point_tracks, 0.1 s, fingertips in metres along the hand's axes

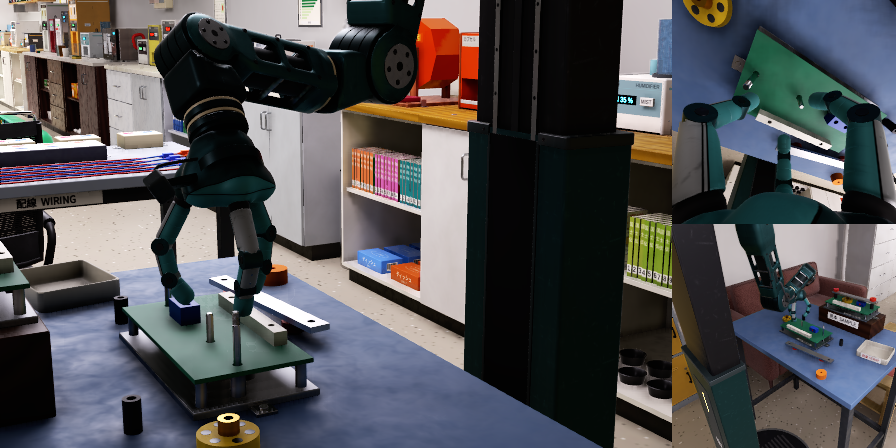R -109 66 939, 1 98 22, -46 -19 87, 67, tips 0 -42 152, 36 21 152, -36 21 152. Base. Camera 1202, -1 -98 -21
0: (222.3, 171.0, 0.913)
1: (242.2, 300.7, 0.901)
2: (211.3, 278.9, 0.977)
3 thumb: (0.000, -0.042, 0.152)
4 index: (0.036, 0.021, 0.152)
5 middle: (-0.036, 0.021, 0.152)
base: (0.000, 0.000, 0.000)

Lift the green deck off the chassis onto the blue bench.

0: (222.4, 182.9, 0.915)
1: (242.8, 312.3, 0.904)
2: (211.2, 289.9, 0.979)
5 middle: (-0.037, 0.021, 0.152)
